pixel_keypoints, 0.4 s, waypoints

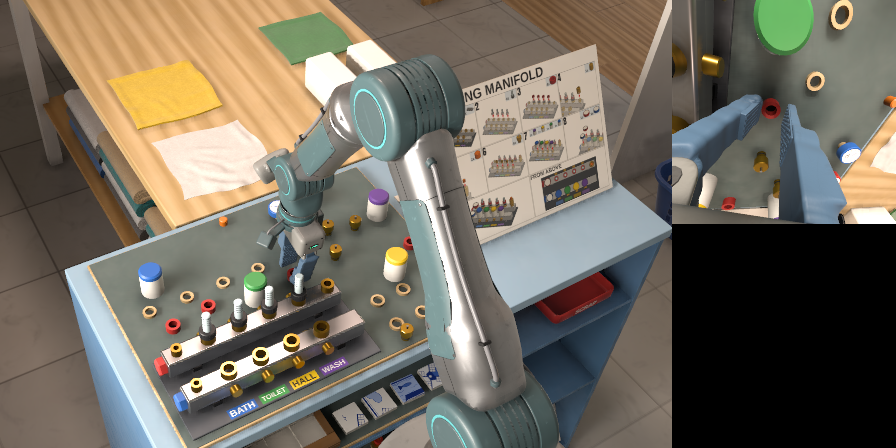R -83 68 1534, -13 60 79, -49 -73 47, 28. Base. Camera 1172, 5 -71 -70

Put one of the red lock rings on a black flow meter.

R460504507 B501501500
